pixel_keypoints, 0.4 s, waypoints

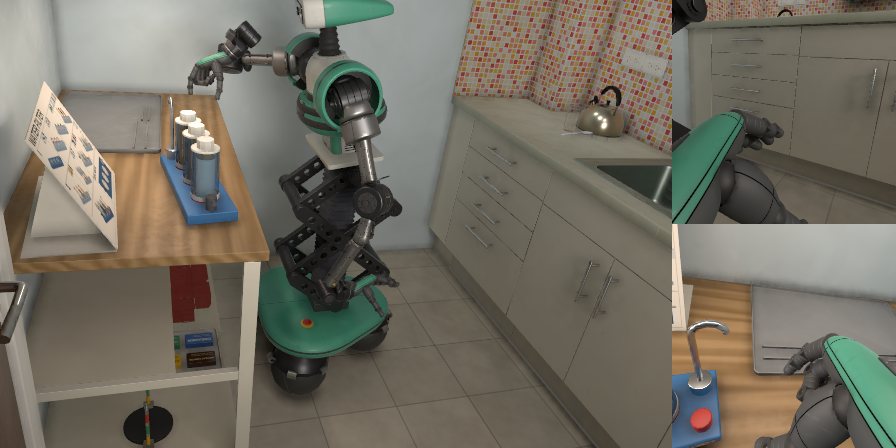R -403 -400 1699, -18 98 13, -97 -20 11, 47, tips 15 4 124, 15 89 125, 7 44 74, -10 40 66, -21 39 60. L 169 240 1792, 76 60 24, -44 75 -49, 96, tips 15 12 123, 21 -106 124, 4 -106 125, -13 -107 122, -28 -104 102. Base. Camera 1532, 12 -88 -47

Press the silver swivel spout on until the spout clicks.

R374243499376305500359301499t500500500i500500500m500500499r500500499l501500500 L523577500 B500500500
